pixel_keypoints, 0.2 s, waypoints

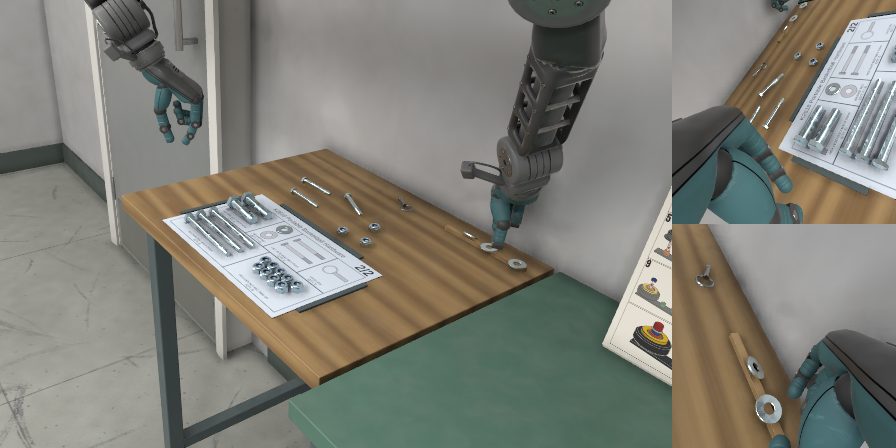R 269 26 1135, -6 88 46, 22 -44 87, 22, tips 16 21 106, 16 73 108, 7 43 74, -10 40 66. L -288 -160 1228, -15 88 45, -99 -10 -13, 4, tips 15 -33 124, 16 -61 126, 6 -44 74, -10 -40 66. Base. Camera 568, 5 -89 -46

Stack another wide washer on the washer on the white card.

R676426498663533495664514499t500500500m500500500r500500500 L345272500335367500348370500t500500500i500501500m500500500r500499499 B500500500
